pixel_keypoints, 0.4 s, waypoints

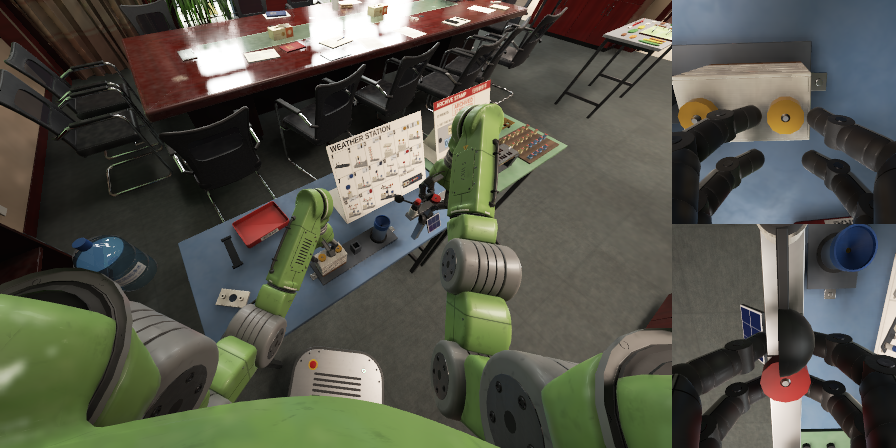R 299 -68 684, 0 56 83, -55 -69 47, 16, tips 18 -15 145, 18 17 145, -18 17 145, -18 -16 145. L -55 96 758, 0 57 82, -86 41 -29, 32, tips 18 24 146, 18 -24 147, -18 -23 146, -18 22 147. Base. Camera 801, 0 -56 -83

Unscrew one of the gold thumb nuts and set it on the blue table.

R613421497599468503594462493t500537476i500446452m501447455r501551458 L487512500483537517494544484t500500500i500501500m500499500r500501500 B500500500
